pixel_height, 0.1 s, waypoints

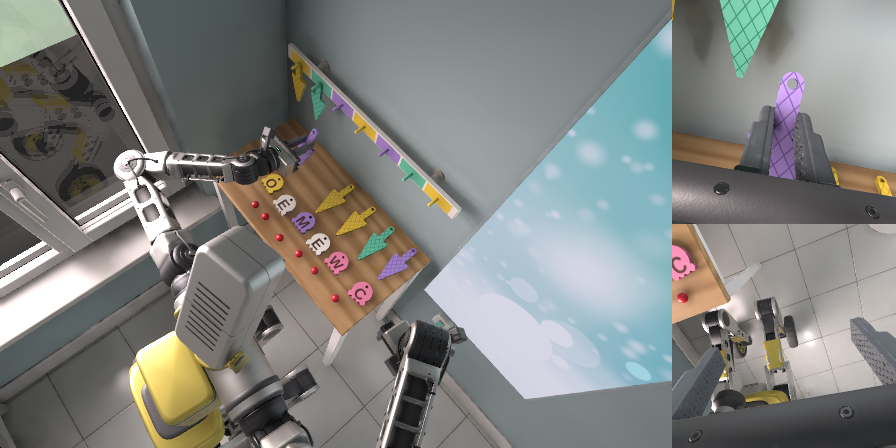R 198 891 120, 0 100 0, 54 0 -84, 110. L -2 999 722, 74 24 63, 65 0 -76, 18. Base. Camera 1178, 7 90 43, 100 -8 0

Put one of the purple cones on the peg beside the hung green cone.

R398361286 L314134237527501467482 B500500500
